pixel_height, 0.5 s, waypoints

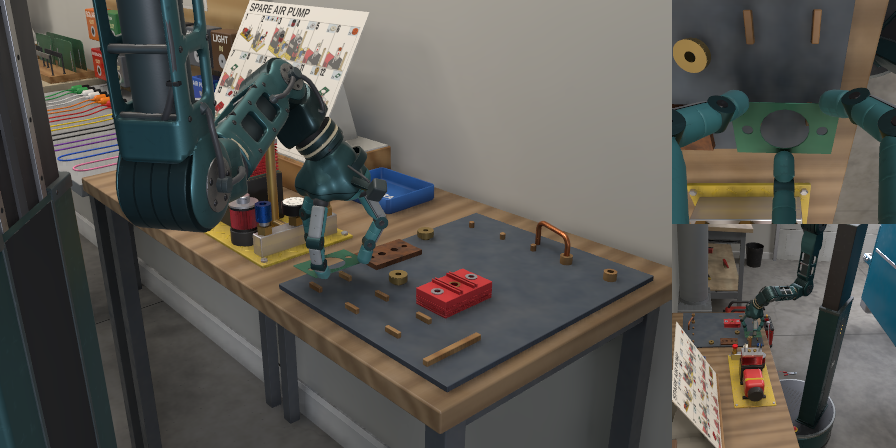R -15 419 916, 0 100 0, -99 0 -13, 61, tips 0 -39 153, 34 20 153, -33 19 153. Base. Camera 468, -1 38 93, 100 3 0

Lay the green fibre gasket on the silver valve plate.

R309140178501499500497t500500500i500500499m503498499 B500500500
